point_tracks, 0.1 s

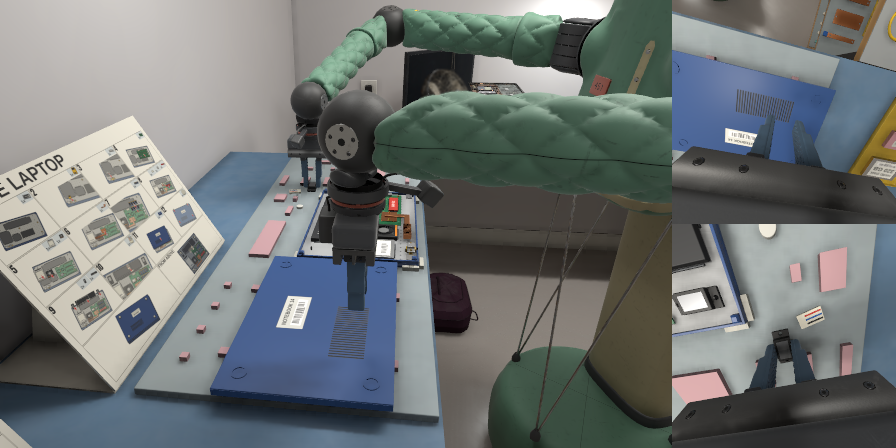R -61 -108 1222, 2 90 44, -100 -2 8, 21. L 28 87 602, 2 90 44, -13 44 -89, 26. Base. Camera 467, -1 -90 -44
0: (309.5, 135.8, 1.169)
1: (319.2, 181.3, 1.220)
2: (303.5, 181.0, 1.224)
10: (356.9, 205.6, 0.549)
11: (355.0, 302.1, 0.582)
12: (358.1, 281.6, 0.623)
base: (0.000, 0.000, 0.000)

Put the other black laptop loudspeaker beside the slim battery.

0: (309.2, 129.6, 1.162)
1: (315.0, 175.6, 1.214)
2: (307.2, 175.4, 1.216)
10: (356.8, 205.7, 0.549)
11: (354.9, 302.2, 0.582)
12: (358.1, 281.7, 0.623)
